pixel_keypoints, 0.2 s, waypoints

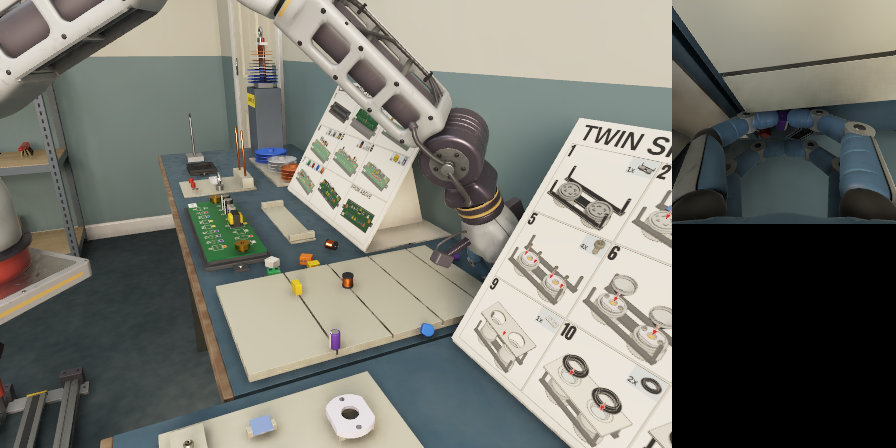R 266 95 654, 48 75 46, -30 -35 89, 8, tips 19 -12 131, 18 11 130, -18 6 130, -18 -6 129. Base. Camera 339, 0 -93 -37

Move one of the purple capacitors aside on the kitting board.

R651501498683595504673586493t500504498i500493497m500496498r500504498
